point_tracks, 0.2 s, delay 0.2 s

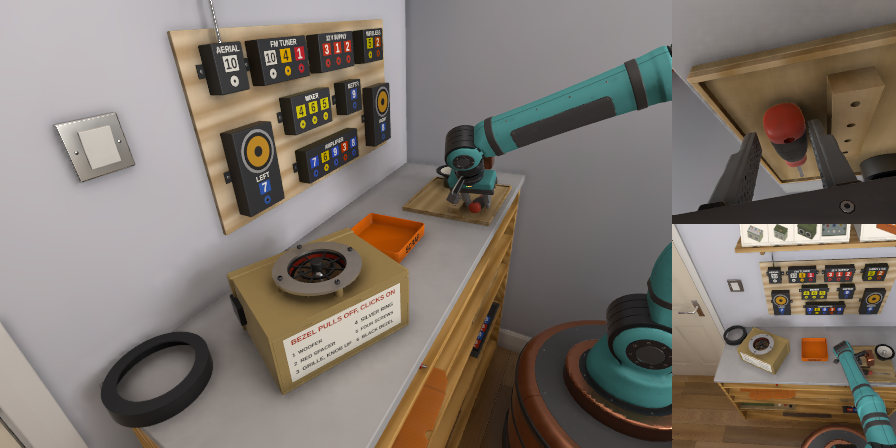R 398 -60 1001, 44 53 73, -80 -13 58, 43. Camera 1301, -10 -88 -46
0: (469.7, 174.7, 0.914)
1: (488.5, 202.5, 0.983)
2: (465.3, 200.4, 1.019)

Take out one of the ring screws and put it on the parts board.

0: (458.7, 161.1, 0.852)
1: (478.5, 194.7, 0.916)
2: (456.3, 192.3, 0.952)
